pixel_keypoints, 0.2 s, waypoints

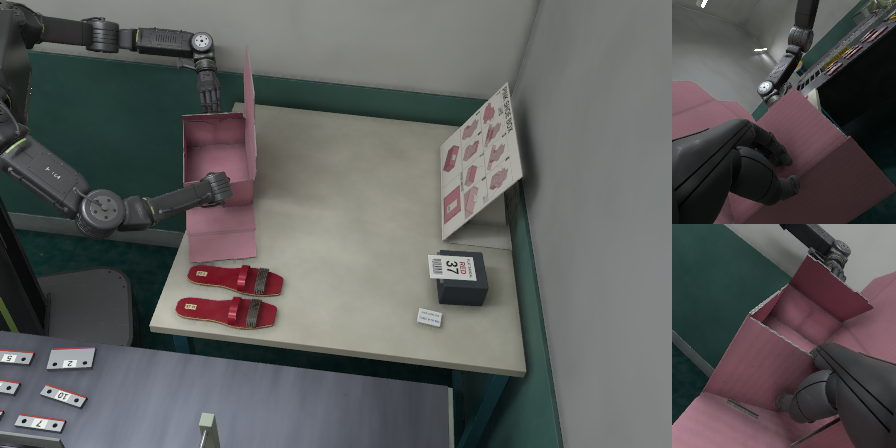R -350 -77 1755, -21 54 82, -4 -84 55, 0, tips 9 40 102, 18 45 106, 3 51 107, -11 39 102, -23 41 92. L -389 -339 1886, 4 92 39, -22 -38 90, 17, tips 14 -32 103, 17 -57 104, 4 -66 104, -11 -75 102, -23 -77 91. Base. Camera 2045, 6 -70 -71

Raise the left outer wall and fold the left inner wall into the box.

R378422503375467501375454504t510536473i498474486m501483492r500500500l500500500 L367277502372334509372341488t498529501i500481501m499490501r500497500l500499500 B500500500
